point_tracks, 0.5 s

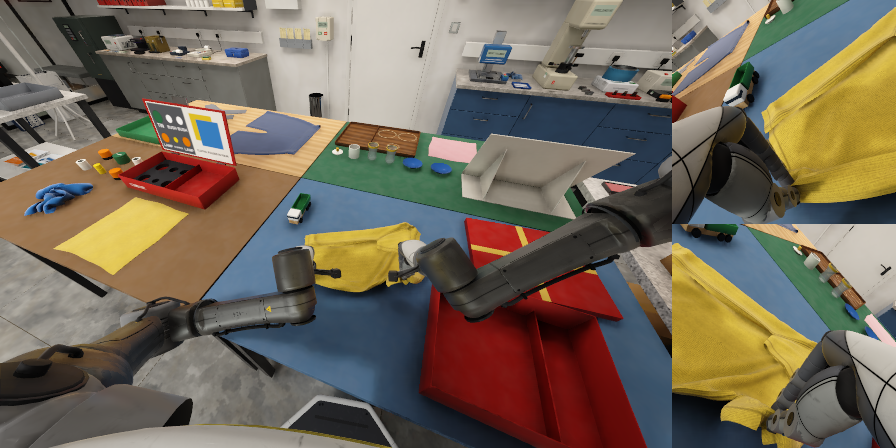R 190 134 623, 8 69 72, -3 -72 70, 0, tips 17 41 135, 19 55 136, 7 48 68, -11 47 60. L -79 152 668, 0 70 72, 11 71 -69, 0, tips 17 -43 133, 18 -57 134, 7 -48 68, -11 -46 60. Base. Head 9 46. Camera 626, 0 -69 -72
0: (410.3, 244.3, 0.537)
1: (404.0, 274.5, 0.616)
2: (402.3, 268.2, 0.630)
3: (0.017, 0.041, 0.135)
4: (0.019, 0.055, 0.136)
5: (0.007, 0.048, 0.068)
6: (-0.011, 0.047, 0.060)
10: (304.3, 249.2, 0.582)
11: (308.4, 276.9, 0.661)
12: (308.3, 271.0, 0.675)
13: (0.017, -0.043, 0.133)
14: (0.018, -0.057, 0.134)
15: (0.007, -0.048, 0.068)
16: (-0.011, -0.046, 0.060)
base: (0.000, 0.000, 0.000)
head: (0.149, 0.799)

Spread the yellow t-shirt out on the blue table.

0: (408.3, 221.0, 0.559)
1: (400.0, 253.1, 0.638)
2: (397.9, 247.6, 0.651)
3: (0.021, 0.075, 0.120)
4: (0.024, 0.024, 0.119)
10: (303.5, 240.6, 0.587)
11: (307.8, 268.9, 0.666)
12: (307.6, 263.2, 0.680)
13: (0.021, -0.069, 0.121)
14: (0.023, -0.035, 0.122)
16: (-0.011, -0.046, 0.061)
head: (0.148, 0.799)
